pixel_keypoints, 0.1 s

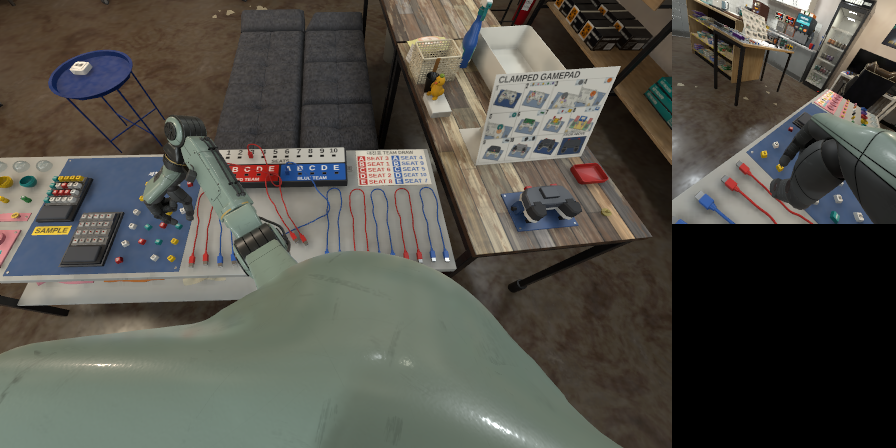R -445 -18 773, 7 66 75, -95 28 -16, 11, tips 20 35 149, 21 78 150, 8 52 89, -13 49 80. Base. Camera 812, 0 -47 -88

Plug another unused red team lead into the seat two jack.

R325448522351492519344496520t500500500i500500500m500500500r500500500
